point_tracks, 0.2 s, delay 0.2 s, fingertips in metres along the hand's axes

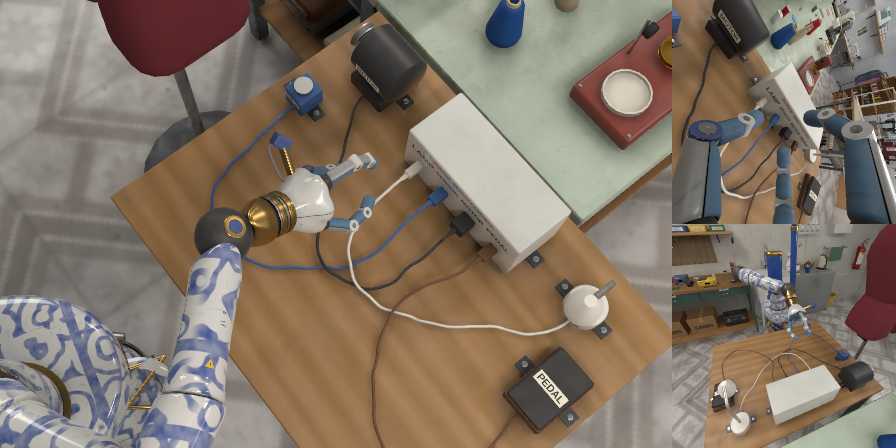R 33 -66 1296, 70 -32 63, 71 38 -59, 52, tips 0 -35 146, 29 17 146, -30 17 147. Base. Camera 1397, 0 -32 -95
0: (297.4, 203.4, 1.220)
1: (340.0, 169.1, 1.317)
2: (376.0, 186.8, 1.274)
3 thumb: (0.000, -0.035, 0.146)
4 index: (0.029, 0.017, 0.146)
5 middle: (-0.030, 0.017, 0.147)
base: (0.000, 0.000, 0.000)

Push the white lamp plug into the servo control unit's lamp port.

done
